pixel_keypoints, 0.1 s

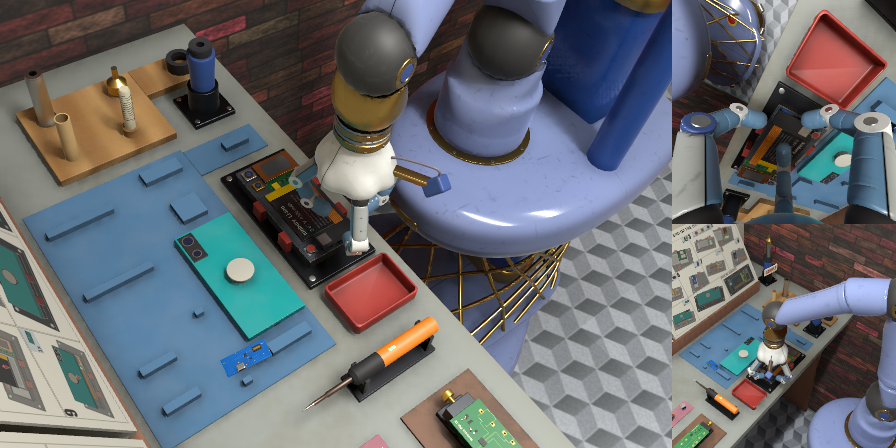R 12 -2 842, -10 60 79, -79 44 -43, 41, tips 0 -29 133, 25 15 132, -25 14 132. Camera 707, 10 -60 -79

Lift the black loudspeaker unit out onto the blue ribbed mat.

R520398503529482503485518501t500500500i500500500m500500500
